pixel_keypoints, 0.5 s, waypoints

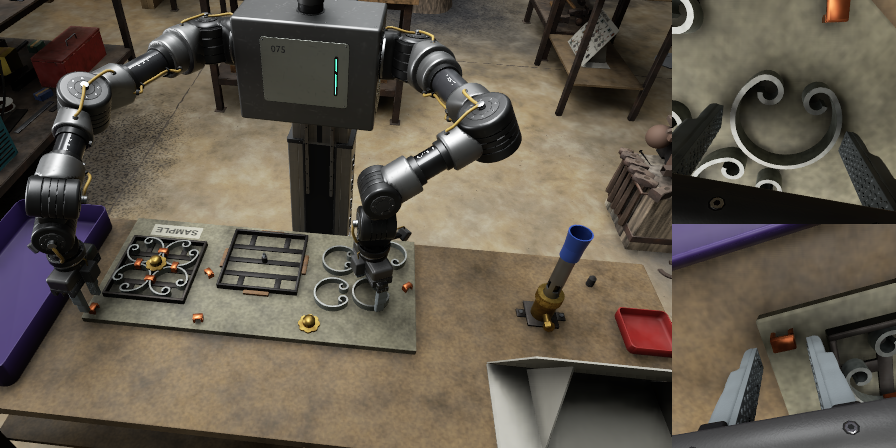R -539 163 1093, -2 73 68, 14 -67 73, 38. L 77 149 1151, -2 73 68, 36 64 -68, 97. Base. Camera 1798, 2 -73 -68

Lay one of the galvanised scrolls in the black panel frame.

R236554500247625500261594500 L536544503541620510524575497 B500500500
